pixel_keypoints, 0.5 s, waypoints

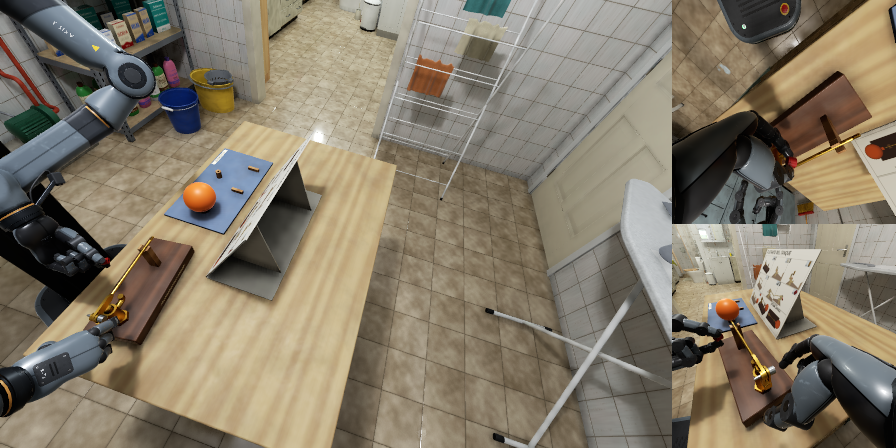R -477 217 543, -43 10 90, 86 -27 44, 40, tips 17 7 124, 27 85 125, 6 44 75, -13 40 67. L -516 83 610, 88 47 10, 43 -68 -59, 0, tips 15 -34 123, 24 -58 125, 6 -44 66, -13 -42 59. Base. Camera 1510, 13 -61 -78

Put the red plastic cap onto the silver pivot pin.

R228694500233676498276653502t500500500i500500500m500500500r500500500 L204549487238606437241612444t503495499i499506498m500500500r500500499 B500500500
